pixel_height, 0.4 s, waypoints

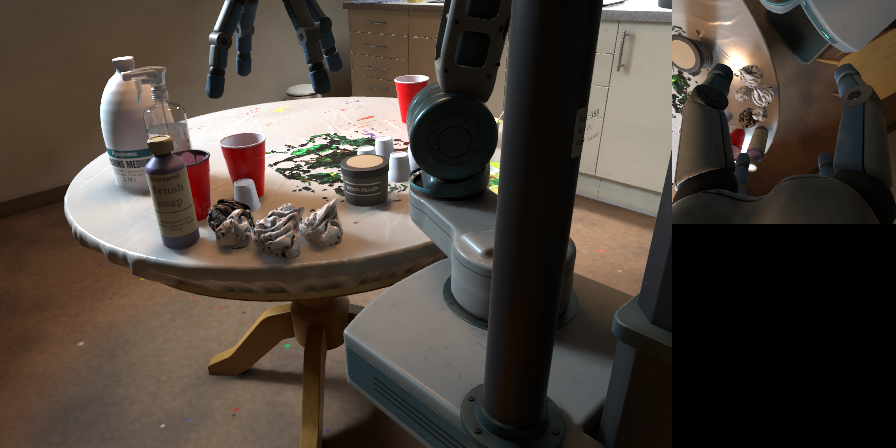R -85 133 724, 0 100 0, -78 0 -62, 160, tips 0 -93 158, 93 0 158, 0 93 158, -93 0 158. Camera 446, -3 45 89, 100 7 0

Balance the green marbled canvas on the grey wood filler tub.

R298076295500503500500
